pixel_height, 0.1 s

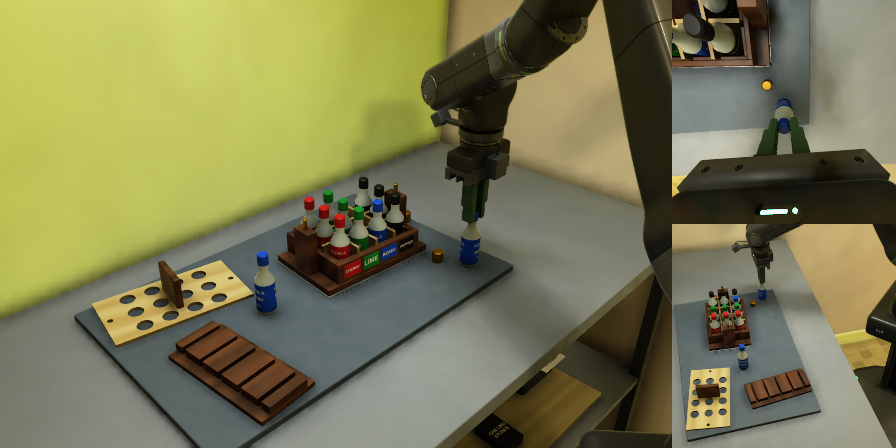R 222 506 954, 0 100 0, 73 0 69, 16. Base. Camera 621, -1 48 88, 100 2 0

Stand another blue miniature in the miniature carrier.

R472195145500500500493 B500500500
